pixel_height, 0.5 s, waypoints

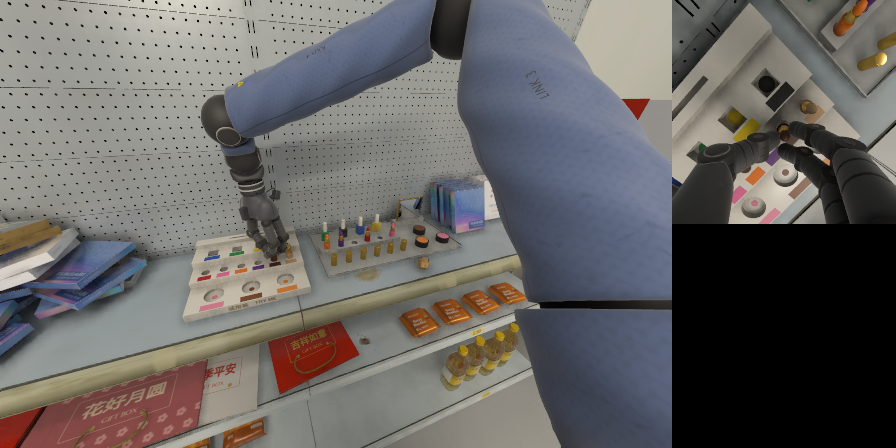R -190 369 531, 8 100 3, 85 -6 -52, 2, tips 0 -16 176, 15 15 179, -15 3 175. Base. Head -18 28. Camera 451, 0 47 88, 100 0 0

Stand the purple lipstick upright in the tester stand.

R268239116500500500536t500485500i500516499m500526502 B500500500
